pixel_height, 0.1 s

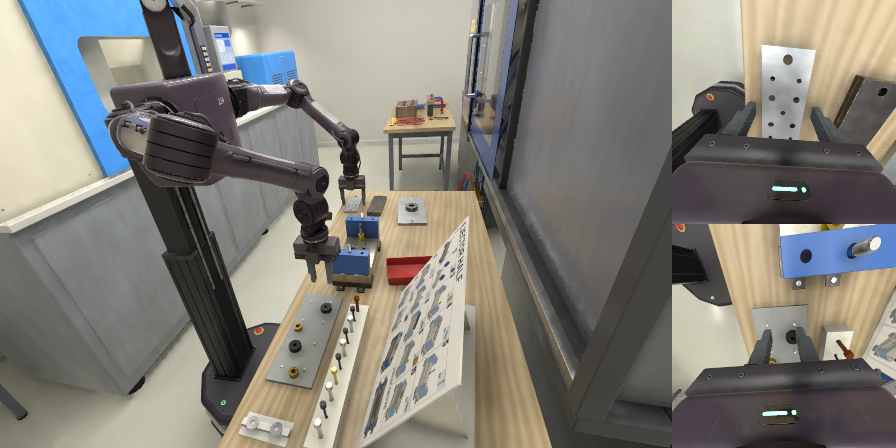R -95 534 669, 0 100 0, 97 0 -24, 34. L 15 610 1277, 0 100 0, 98 0 -21, 80. Base. Camera 624, -5 49 87, 99 10 0

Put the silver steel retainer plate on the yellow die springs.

R321277089500500500501 L353201014500500500460 B500500500
